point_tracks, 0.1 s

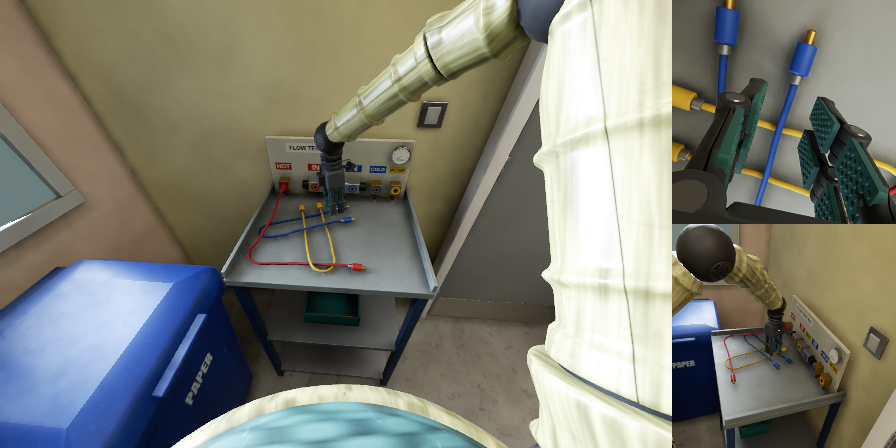R -5 -63 770, 5 75 66, 31 61 -73, 38. Base. Head -4 40. Camera 533, 0 -76 -65
0: (331.4, 173.2, 0.691)
1: (331.1, 200.0, 0.791)
2: (336.3, 209.3, 0.749)
base: (0.000, 0.000, 0.000)
head: (-0.072, 0.704)

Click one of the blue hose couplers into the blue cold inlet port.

0: (333.0, 174.9, 0.694)
1: (332.9, 201.6, 0.794)
2: (337.2, 211.1, 0.750)
head: (-0.069, 0.703)
